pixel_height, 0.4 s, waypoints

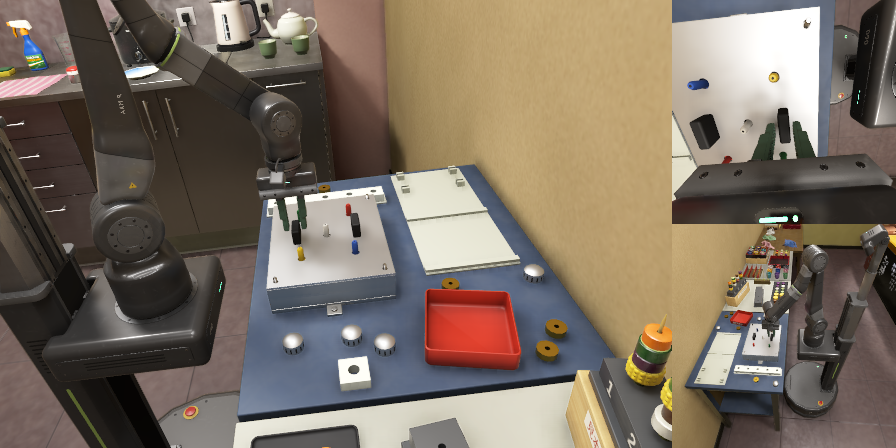R -135 509 801, 0 100 0, -100 0 -7, 24. Base. Camera 608, -5 54 84, 100 10 0

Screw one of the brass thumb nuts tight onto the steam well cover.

R311201155500495500520
